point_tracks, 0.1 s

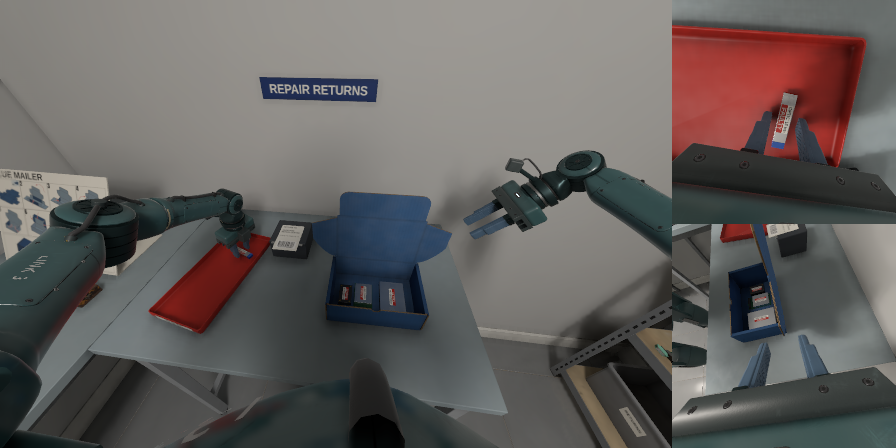R 333 7 543, -66 51 55, 13 -64 76, 40. L -320 87 759, -12 71 69, 48 -57 67, 34. Base. Head 7 40. Camera 579, 0 -76 -65
0: (528.4, 197.2, 0.478)
1: (476.7, 234.2, 0.521)
2: (468.3, 217.9, 0.566)
10: (233.4, 223.5, 0.675)
11: (246.4, 243.5, 0.777)
12: (234.2, 254.0, 0.741)
base: (0.000, 0.000, 0.000)
head: (0.119, 0.701)

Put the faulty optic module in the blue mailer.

0: (528.7, 197.3, 0.477)
1: (476.9, 234.2, 0.520)
2: (468.5, 218.0, 0.566)
10: (233.7, 224.3, 0.677)
11: (246.2, 244.5, 0.777)
12: (234.9, 254.2, 0.744)
